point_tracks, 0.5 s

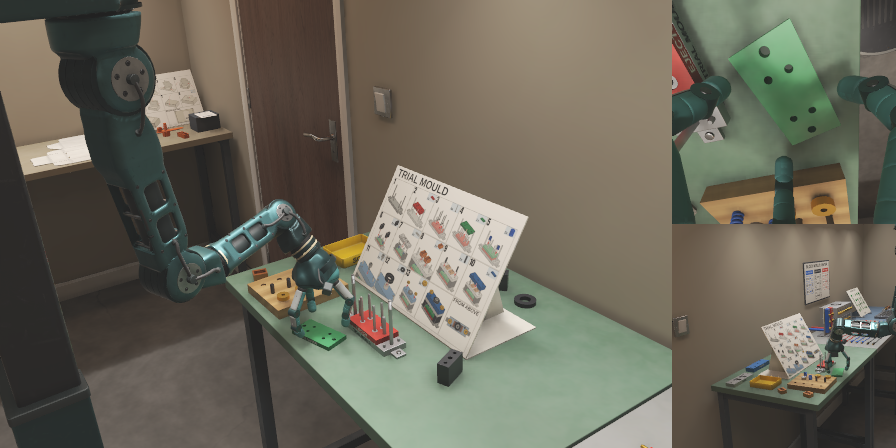R -36 203 1339, 7 92 39, -97 -2 22, 95, tips 0 -56 152, 48 28 152, -49 28 152. Base. Camera 746, -7 -92 -39
0: (313.8, 268.2, 1.292)
1: (344.7, 319.7, 1.326)
2: (292.4, 316.6, 1.352)
3: (0.000, -0.056, 0.152)
4: (0.048, 0.028, 0.152)
5: (-0.049, 0.028, 0.152)
base: (0.000, 0.000, 0.000)

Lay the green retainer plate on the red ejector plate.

0: (314.3, 276.2, 1.300)
1: (345.1, 327.3, 1.334)
2: (292.8, 324.0, 1.360)
4: (0.049, 0.028, 0.152)
